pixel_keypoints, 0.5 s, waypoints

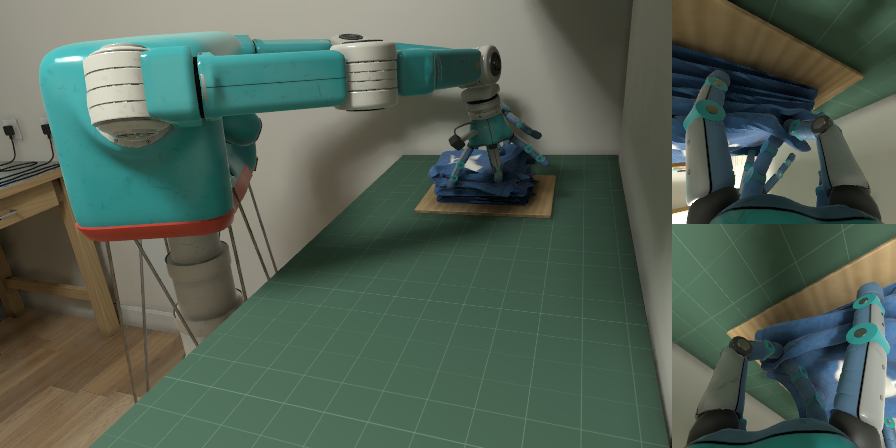R 312 -91 1007, 30 88 38, 14 -43 89, 0, tips 0 -10 117, 89 0 114, 0 4 113, -89 0 115. L 364 -156 1134, 23 94 -25, 72 1 70, 1, tips 0 8 119, 76 0 121, 0 -6 119, -81 0 120. Base. Camera 393, -11 -92 -37

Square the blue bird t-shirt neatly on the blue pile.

R648340500660430502659427497t500505502i491500506m500496504r508500506 L649318498666392496664391500t500480485i499500501m500528475r497500498 B500500500
